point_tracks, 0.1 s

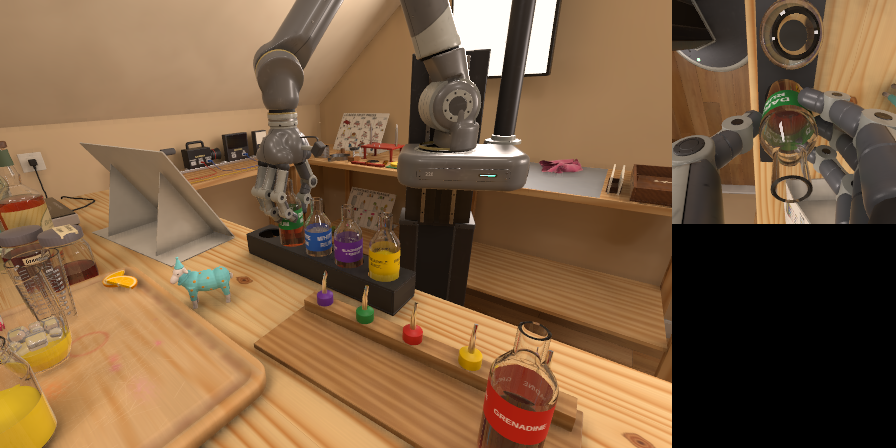R -101 -36 738, 4 93 38, -64 31 -70, 49, tips 0 -33 177, 30 22 176, 0 39 179, -30 24 177. Base. Camera 373, -3 -93 -37
0: (284.9, 152.9, 0.693)
1: (300.9, 202.7, 0.762)
2: (278.2, 211.2, 0.714)
3: (0.000, -0.033, 0.177)
4: (0.030, 0.022, 0.176)
5: (0.000, 0.039, 0.179)
6: (-0.030, 0.024, 0.177)
base: (0.000, 0.000, 0.000)

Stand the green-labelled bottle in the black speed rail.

0: (285.9, 162.7, 0.701)
1: (299.2, 212.0, 0.765)
2: (281.7, 219.0, 0.727)
3: (0.000, -0.016, 0.173)
4: (0.030, 0.014, 0.174)
5: (0.000, 0.026, 0.176)
6: (-0.030, 0.018, 0.175)
